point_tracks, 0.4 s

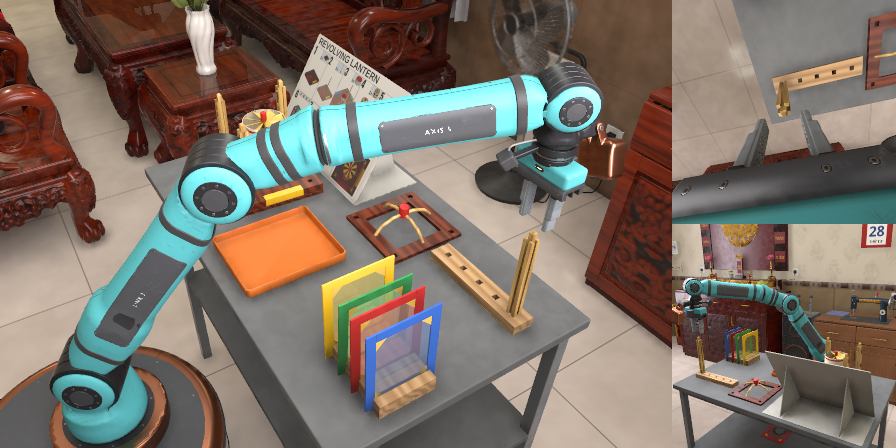R 344 -14 1047, 1 78 63, -51 -54 67, 43. Base. Camera 918, -1 -78 -63
0: (551.1, 155.8, 0.971)
1: (549.6, 224.9, 1.026)
2: (523.0, 205.5, 1.068)
base: (0.000, 0.000, 0.000)

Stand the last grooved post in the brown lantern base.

0: (550.5, 161.4, 0.976)
1: (549.3, 229.8, 1.031)
2: (522.8, 210.4, 1.073)
